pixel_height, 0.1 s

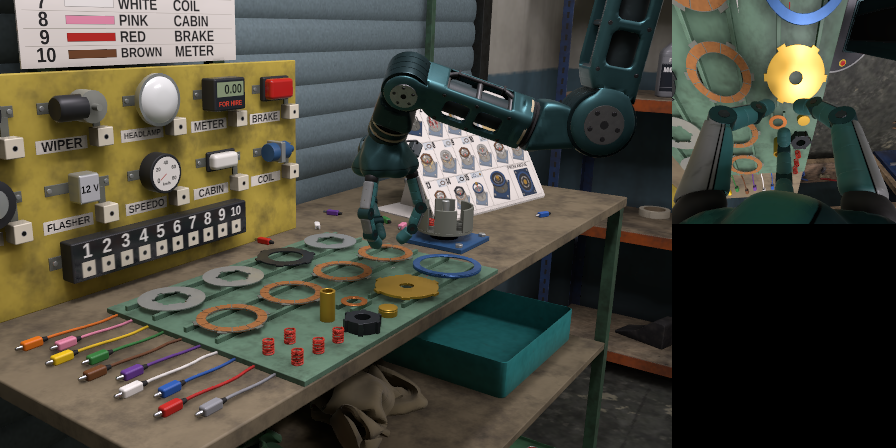R 82 311 1090, 5 100 -5, 42 -6 -90, 33, tips 0 -22 152, 19 11 153, -27 16 153. Base. Camera 414, 0 26 97, 100 -1 0

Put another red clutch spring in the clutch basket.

R376247098500487499501t500500500i501500500m500500500
